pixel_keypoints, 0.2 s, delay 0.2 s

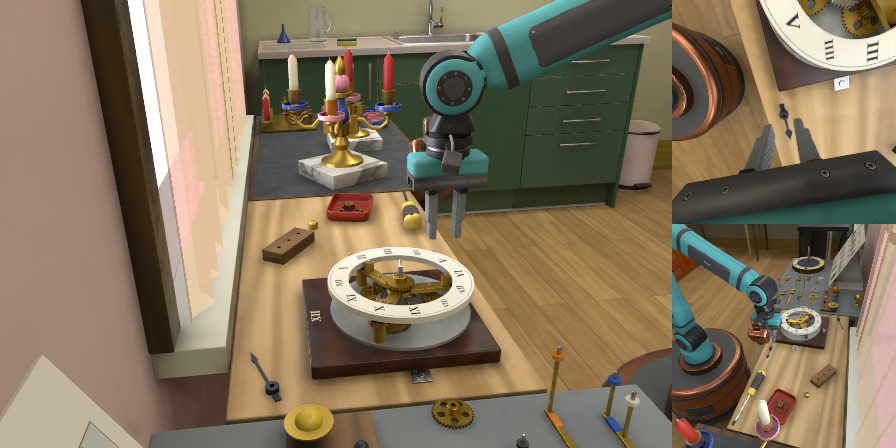R 168 8 866, 3 92 39, -99 7 -9, 28. Camera 417, -3 -92 -39

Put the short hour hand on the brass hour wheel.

R610408508621516508591519508
